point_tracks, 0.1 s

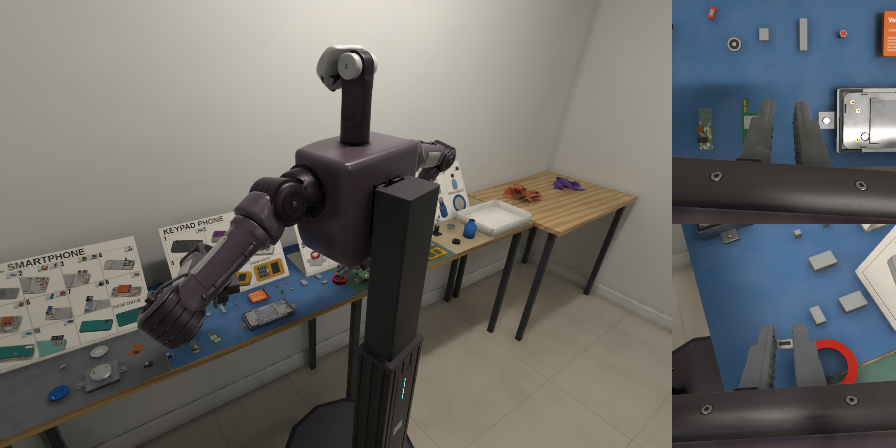R 20 184 1403, -77 64 9, -27 -44 86, 13. L -366 248 1156, -22 64 74, 88 -20 43, 15. Base. Camera 1667, 2 -89 -45
0: (364.4, 251.4, 1.392)
1: (341.3, 273.6, 1.388)
2: (338.9, 268.7, 1.417)
10: (218.2, 282.0, 1.068)
11: (224.3, 300.2, 1.164)
12: (213.1, 303.4, 1.149)
base: (0.000, 0.000, 0.000)

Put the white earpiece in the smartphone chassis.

0: (350.7, 254.7, 1.369)
1: (328.4, 278.5, 1.359)
2: (325.5, 274.0, 1.384)
10: (218.2, 281.9, 1.068)
11: (224.3, 300.2, 1.164)
12: (213.1, 303.4, 1.149)
